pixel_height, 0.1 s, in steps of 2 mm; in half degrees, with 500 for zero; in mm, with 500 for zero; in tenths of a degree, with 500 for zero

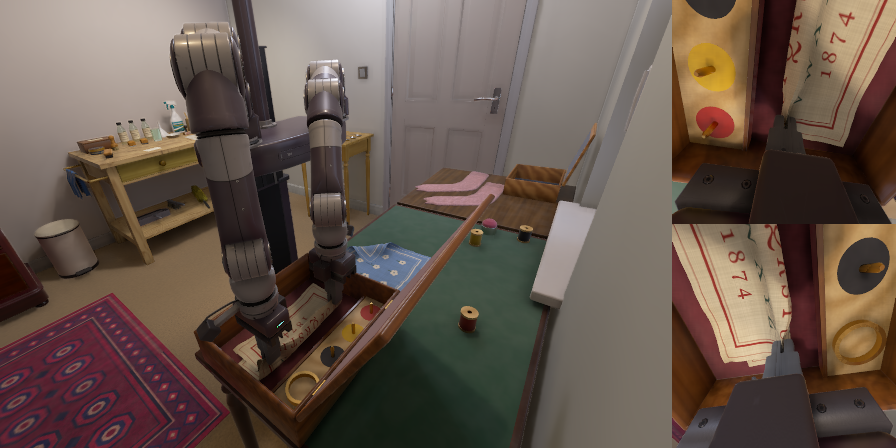R -152 478 390, 0 100 2, 80 1 -61, 2. L -31 478 540, 0 100 1, -80 -1 60, 2. Base. Camera 1269, -3 47 88, 100 6 0

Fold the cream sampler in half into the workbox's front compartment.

R274360388499500500498 L338302389499500500502 B500500500
